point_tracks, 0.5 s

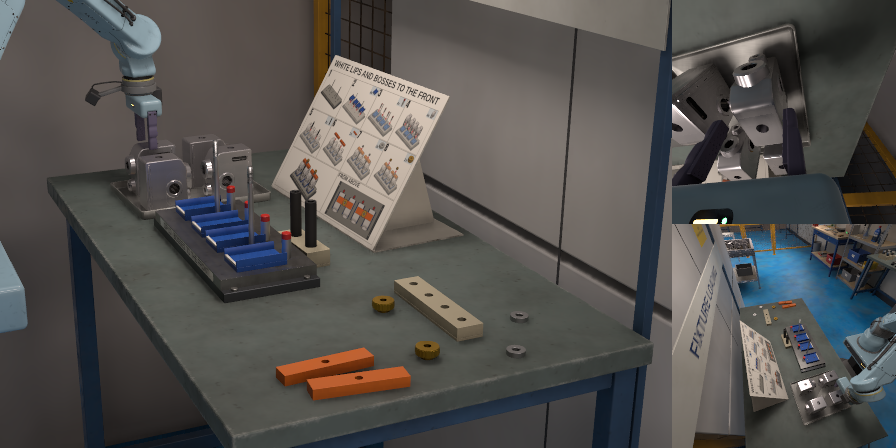R -393 -180 2264, 0 94 34, -46 -30 84, 65. Base. Camera 707, 0 -94 -33
0: (137.0, 75.5, 2.224)
1: (147.3, 139.0, 2.229)
2: (134.3, 129.2, 2.299)
base: (0.000, 0.000, 0.000)

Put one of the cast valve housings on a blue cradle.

0: (137.9, 85.5, 2.228)
1: (148.4, 148.8, 2.233)
2: (135.0, 138.9, 2.304)
